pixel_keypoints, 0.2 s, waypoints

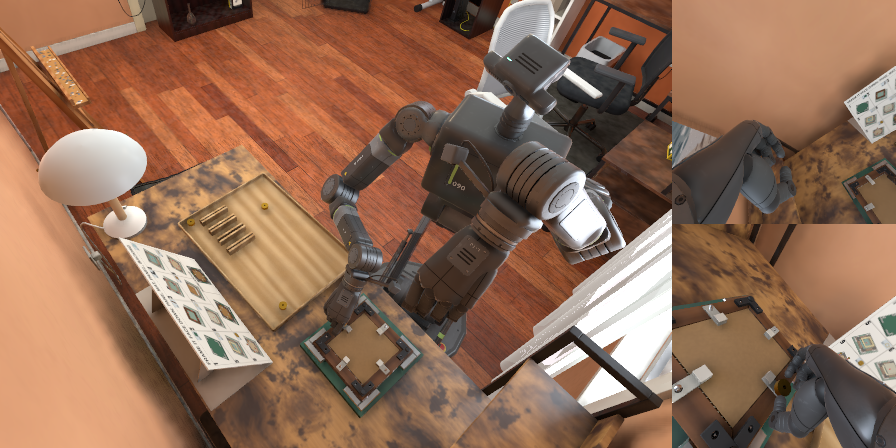R 17 279 1151, -9 58 81, -51 67 -54, 17, tips 17 24 106, 17 69 108, 6 43 71, -10 41 62, -22 40 56. L 130 107 586, -8 59 80, 75 -50 44, 6, tips 17 -32 106, 18 -62 108, 6 -43 74, -10 -41 66, -22 -39 59. Base. Camera 1145, 8 -59 -81

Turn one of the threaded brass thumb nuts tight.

R509619499502635500508657497t500499500i499500500m500500502r500500502l500500502 L614542501595600502582617499t500500501i500500500m500500500r500499500l500500500 B500500500
